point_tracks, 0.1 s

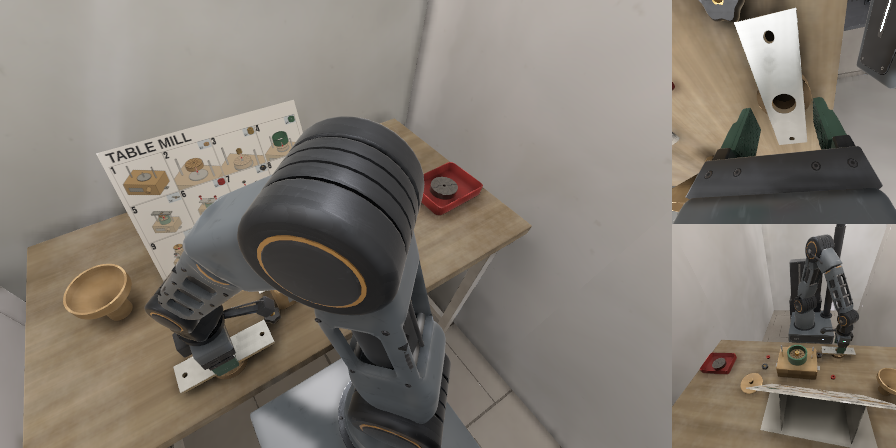R -211 224 596, 0 64 77, 51 66 -55, 66. Base. Camera 662, 0 -65 -76
0: (198.0, 318.8, 0.504)
1: (211.7, 326.8, 0.619)
2: (226.8, 367.9, 0.572)
base: (0.000, 0.000, 0.000)

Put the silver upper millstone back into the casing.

0: (201.6, 323.7, 0.518)
1: (214.3, 330.7, 0.633)
2: (229.3, 371.1, 0.586)
